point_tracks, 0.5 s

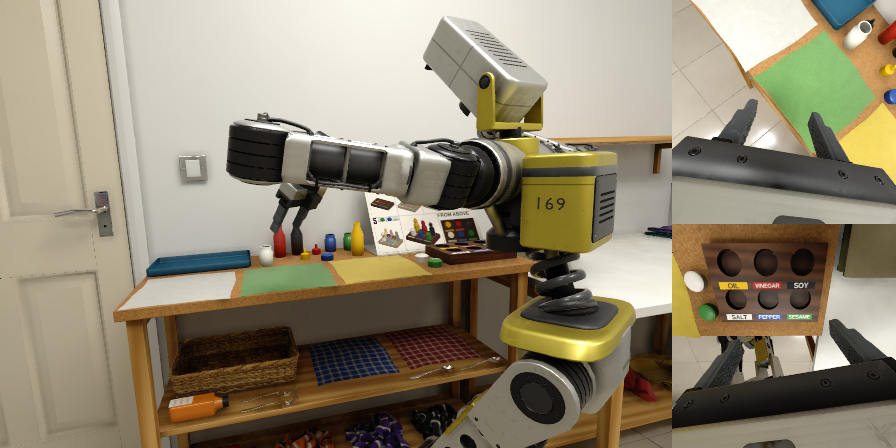R 474 -80 1155, 4 99 15, 89 -10 44, 110. L -118 2 888, -43 78 45, 59 -14 80, 66. Base. Camera 301, -4 -99 -15
0: (487.4, 158.7, 1.137)
1: (471.4, 199.0, 1.126)
2: (500.9, 196.2, 1.184)
10: (305.3, 182.3, 0.833)
11: (297.7, 221.3, 0.922)
12: (272.9, 226.3, 0.854)
base: (0.000, 0.000, 0.000)

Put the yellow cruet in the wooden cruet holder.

0: (488.3, 158.5, 1.136)
1: (472.2, 198.9, 1.124)
2: (501.7, 196.0, 1.182)
10: (306.0, 181.8, 0.832)
11: (298.2, 220.8, 0.921)
12: (273.4, 225.8, 0.853)
base: (0.002, 0.000, -0.119)
